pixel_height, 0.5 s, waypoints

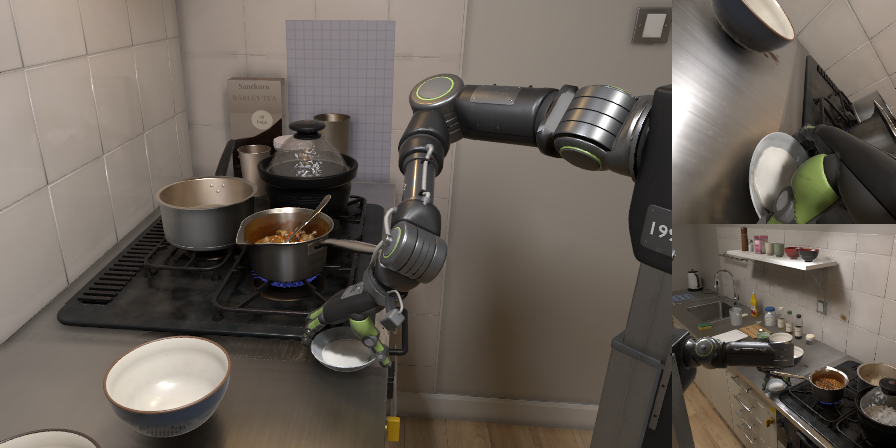R 17 503 713, 11 99 10, -90 5 44, 83, tips 17 -10 111, 25 115 100, 7 117 105, -11 117 100, -32 105 85. Camera 513, 0 38 92, 100 0 0

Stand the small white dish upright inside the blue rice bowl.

R347350009t502516505i500499500m500500500r500500500l502496502
